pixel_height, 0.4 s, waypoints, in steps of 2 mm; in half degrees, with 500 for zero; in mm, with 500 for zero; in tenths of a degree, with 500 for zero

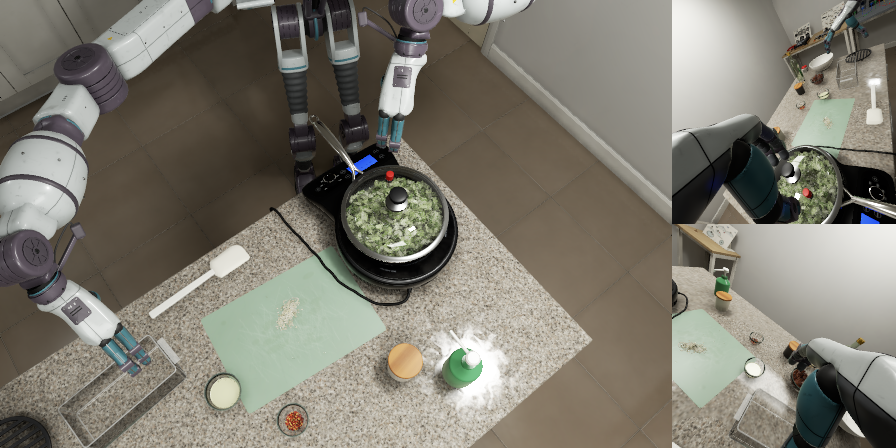R -435 1078 265, 0 100 1, 69 1 -72, 119, tips 22 -28 143, 30 144 144, 6 145 145. L 112 995 688, 1 100 -2, 12 1 99, 60, tips 21 -18 153, 33 -98 154, 9 -98 155. Base. Camera 2250, 0 91 42, 100 0 0

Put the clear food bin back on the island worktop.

R116330586500500500500t500500500i500500500m500500500 L389126627500500500501t500500500i500500500m500500500
